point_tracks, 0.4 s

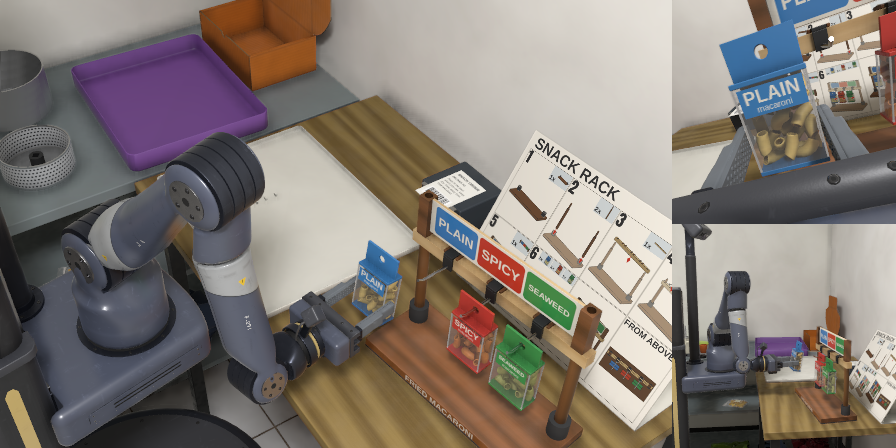R 54 114 1332, 74 -46 49, 67 50 -55, 64. Base. Camera 1121, 0 -75 -67
0: (311.2, 335.7, 1.274)
1: (351.1, 281.3, 1.355)
2: (388.1, 310.7, 1.309)
base: (0.000, 0.000, 0.000)

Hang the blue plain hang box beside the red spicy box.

0: (337.8, 368.5, 1.261)
1: (379.8, 306.2, 1.327)
2: (415.7, 337.2, 1.280)
